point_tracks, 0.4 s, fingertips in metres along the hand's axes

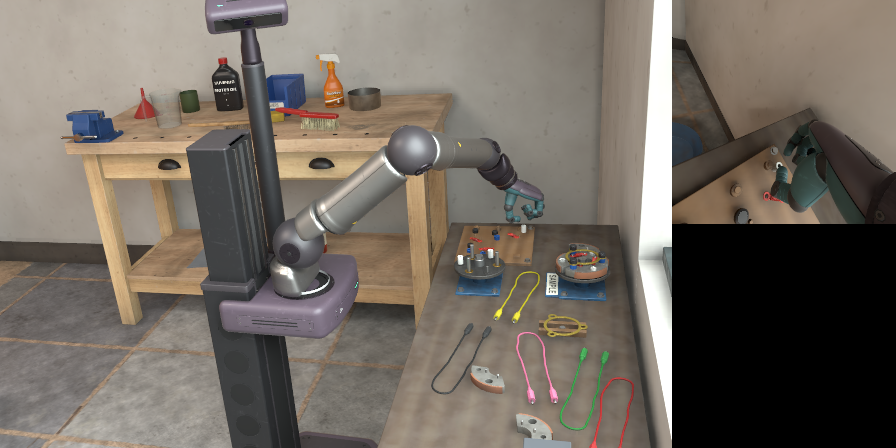R 476 -4 1921, 10 92 39, 96 -18 20, 8, tips 18 30 106, 18 63 108, 6 44 75, -10 40 66, -22 39 60. Base. Camera 829, -10 -91 -39
0: (523.4, 177.0, 1.874)
1: (518.2, 222.6, 1.919)
2: (528.5, 220.6, 1.924)
3 thumb: (0.018, 0.030, 0.106)
4 index: (0.018, 0.063, 0.108)
5 middle: (0.006, 0.044, 0.075)
6 ring: (-0.010, 0.040, 0.066)
7 little: (-0.022, 0.039, 0.060)
base: (0.000, 0.000, 0.000)

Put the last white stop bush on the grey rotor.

0: (523.1, 183.0, 1.879)
1: (518.3, 228.5, 1.923)
2: (528.4, 226.4, 1.928)
4 index: (0.018, 0.064, 0.108)
7 little: (-0.021, 0.039, 0.060)
